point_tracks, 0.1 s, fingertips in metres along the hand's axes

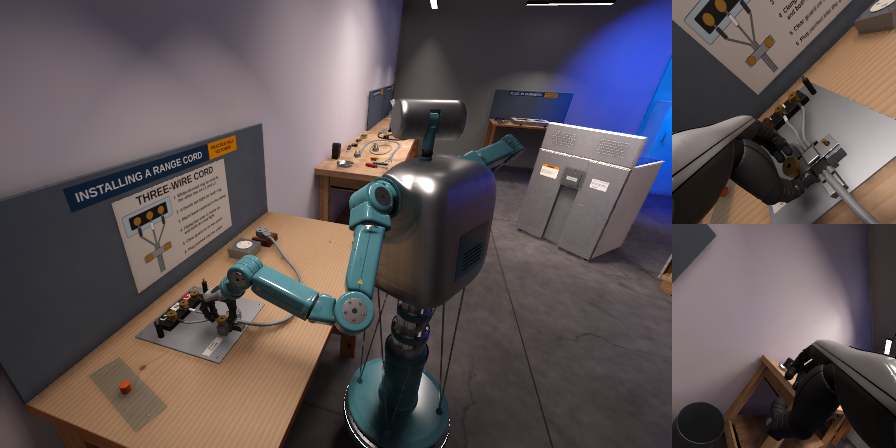R 417 -147 1656, -47 46 75, -37 -88 30, 18, tips 17 23 106, 17 70 108, 6 44 75. L -325 269 912, -4 89 45, 96 17 -24, 36, tips 15 -21 124, 24 -72 126, 6 -72 125. Base. Camera 723, 4 -89 -45
0: (431.8, 181.7, 1.566)
1: (417.2, 197.8, 1.650)
2: (413.9, 191.5, 1.662)
3 thumb: (0.017, 0.023, 0.106)
4 index: (0.017, 0.070, 0.108)
5 middle: (0.006, 0.044, 0.075)
10: (215.7, 283.2, 0.858)
11: (229.6, 319.7, 0.905)
12: (212.5, 315.0, 0.918)
13 thumb: (0.015, -0.021, 0.124)
14 index: (0.024, -0.072, 0.126)
15 middle: (0.006, -0.072, 0.125)
base: (0.000, 0.000, 0.000)

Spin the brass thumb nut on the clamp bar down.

0: (431.8, 181.6, 1.566)
1: (417.2, 197.7, 1.650)
2: (413.9, 191.4, 1.662)
10: (213.2, 283.0, 0.860)
11: (227.6, 319.4, 0.907)
12: (210.4, 314.8, 0.921)
14 index: (0.024, -0.073, 0.126)
15 middle: (0.006, -0.073, 0.125)
